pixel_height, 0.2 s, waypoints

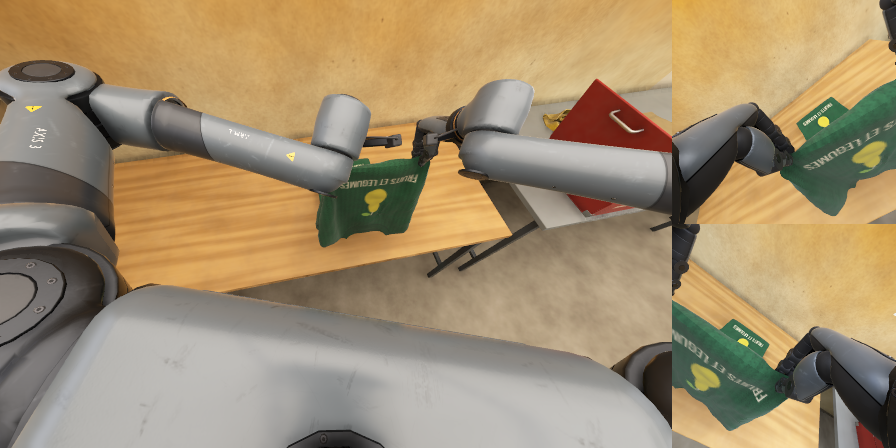R 205 411 403, 0 100 0, -17 0 98, 2, tips 13 35 123, 24 53 126, 6 55 126, -13 47 120. L 5 410 374, 0 100 0, 18 0 -98, 0, tips 14 -39 124, 24 -50 125, 6 -52 125, -13 -47 121. Base. Head 9 62. Camera 862, 0 88 47, 100 0 0

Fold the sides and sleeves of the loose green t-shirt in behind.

R416161436500500500498t510541478i498472486m500487493r501496498 L337170437t508461478i498525487m500513492r500500500 B500500500
